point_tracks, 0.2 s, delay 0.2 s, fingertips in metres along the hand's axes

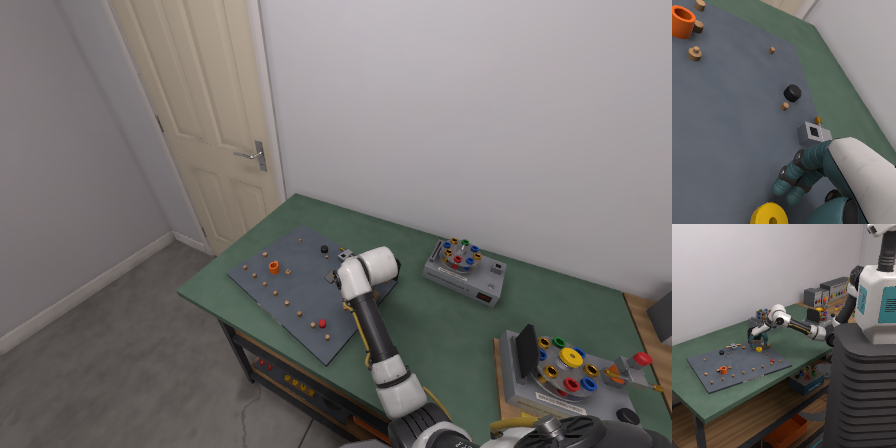R 49 183 769, 0 78 62, -27 -60 75, 41, tips 15 19 124, 24 75 125, 6 75 126, -10 40 66, -22 39 59. Base. Head -22 38. Camera 1524, 0 -78 -62
0: (353.3, 256.7, 0.694)
1: (355.0, 293.6, 0.745)
2: (348.4, 277.4, 0.792)
3 thumb: (0.015, 0.019, 0.124)
4 index: (0.024, 0.075, 0.125)
5 middle: (0.006, 0.075, 0.126)
6 ring: (-0.010, 0.040, 0.066)
7 little: (-0.022, 0.039, 0.059)
base: (0.000, 0.000, 0.000)
head: (-0.386, 0.663)

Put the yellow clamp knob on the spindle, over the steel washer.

0: (353.2, 259.2, 0.700)
1: (354.8, 295.7, 0.752)
2: (348.2, 279.4, 0.798)
3 thumb: (0.014, 0.019, 0.124)
7 little: (-0.021, 0.039, 0.059)
